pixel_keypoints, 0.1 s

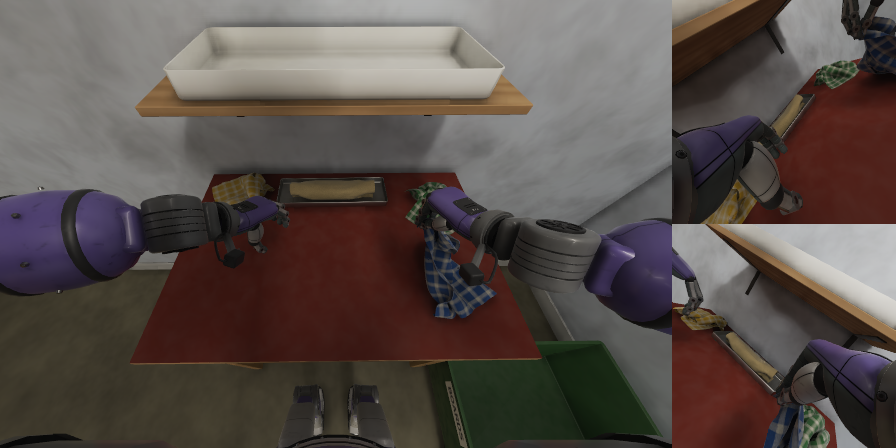R 179 -3 471, -14 28 95, -30 -93 23, 0, tips 11 43 125, 18 50 125, 3 51 127, -13 47 122. L -142 25 510, 5 51 86, -48 77 -42, 60, tips 15 -9 124, 21 -84 125, 4 -84 125, -12 -85 121. Base. Head 0 54. Camera 568, 0 -58 -81

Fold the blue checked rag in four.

R622441465584490470580477470t506526489i502484494m502491494r500500500 L418469499427534502446497497t500501500i500500500m500500500r500500500 E500500
